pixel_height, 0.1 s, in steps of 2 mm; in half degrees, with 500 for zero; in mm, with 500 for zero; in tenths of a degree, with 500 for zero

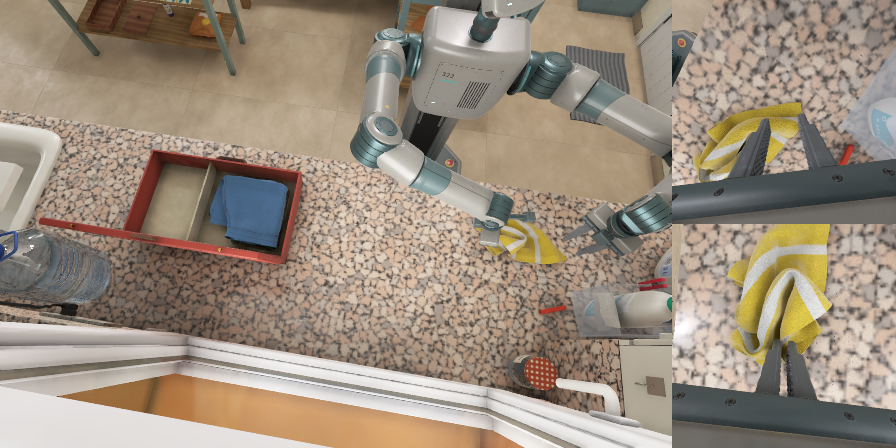R 486 1057 317, 34 94 2, -24 11 -97, 9. L 704 991 271, 0 100 0, 57 0 -82, 41. Base. Camera 1987, 1 95 32, 100 -1 0

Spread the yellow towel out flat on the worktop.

R489234471497500499500 L574243498 B500500500
